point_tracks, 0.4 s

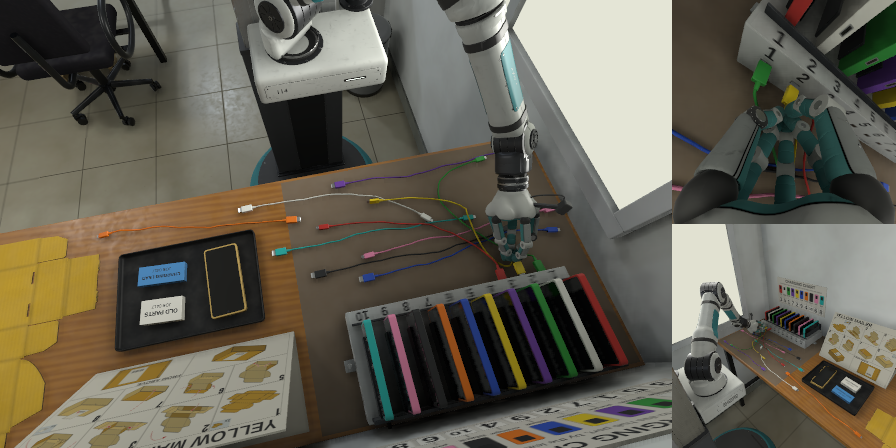R 396 67 775, 11 96 27, -97 5 23, 1, tips 0 -10 148, 17 -7 144, 7 1 148, -2 8 151, -7 -1 151. Base. Camera 1599, -2 -39 -92
0: (511.1, 201.0, 0.742)
1: (514.7, 252.4, 0.772)
2: (504.6, 252.7, 0.777)
3: (0.000, -0.010, 0.148)
4: (0.017, -0.007, 0.144)
5: (0.007, 0.001, 0.148)
6: (-0.002, 0.008, 0.151)
7: (-0.007, -0.001, 0.151)
base: (0.000, 0.000, 0.000)

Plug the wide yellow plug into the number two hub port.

0: (510.6, 199.0, 0.744)
1: (514.0, 250.4, 0.774)
2: (504.4, 250.7, 0.778)
3: (0.000, 0.000, 0.143)
4: (0.014, -0.005, 0.143)
5: (-0.003, -0.004, 0.143)
6: (0.005, -0.007, 0.144)
7: (0.008, 0.003, 0.144)
